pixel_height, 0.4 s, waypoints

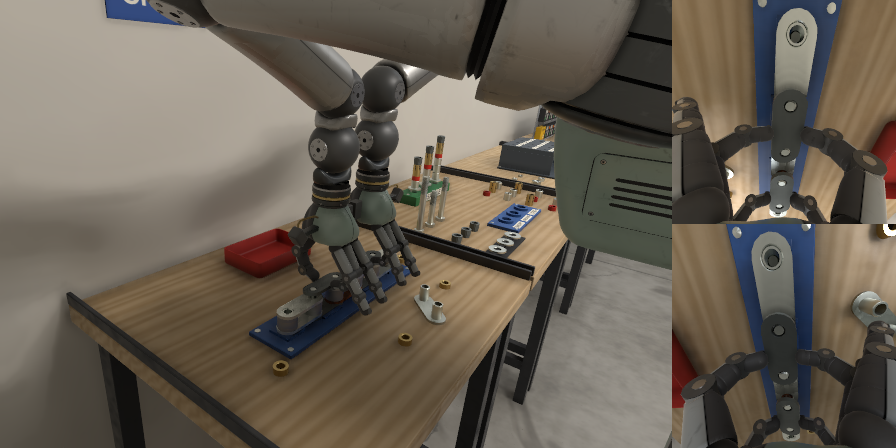R 76 359 743, 0 100 0, 79 0 -61, 27, tips 0 -26 129, 23 93 137, 0 19 130, -23 91 138. L 4 359 645, 0 100 0, -80 0 60, 27, tips 0 27 129, 23 -95 136, 0 -18 130, -23 -95 136. Base. Camera 415, 2 36 93, 100 -6 0

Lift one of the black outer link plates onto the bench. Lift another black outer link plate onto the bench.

R385250070497500497485t500512495i500491505m500484493r500489505 L327290068498500496486t500494497i500501500m500507497r500501500 B500500500
